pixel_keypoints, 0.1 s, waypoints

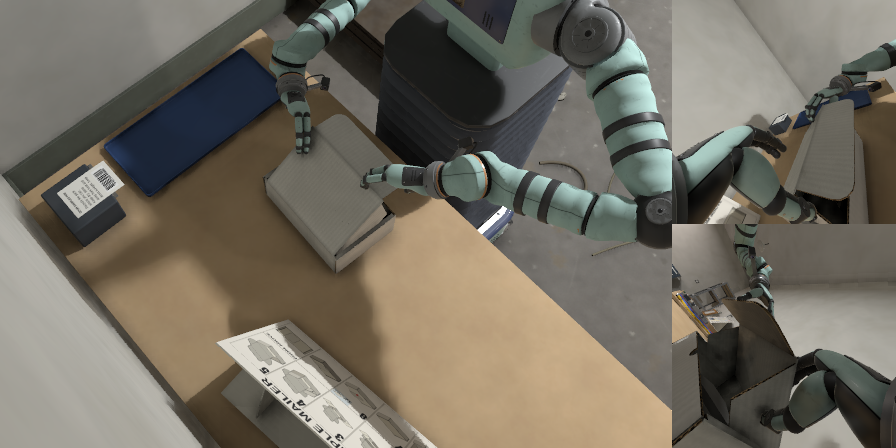R -69 -156 1454, 1 98 21, 15 20 -97, 38, tips 12 15 105, 18 68 105, 4 63 105. L 97 -72 1337, -26 21 94, 96 18 23, 68, tips 12 1 104, 17 -79 105, 3 -80 105. Base. Camera 2194, 1 -40 -92

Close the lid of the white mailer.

R464294500465383498467386502t501502499i500497500m500500500 L542373505558405502509399514t500500500i500500500m500500500 B500500500
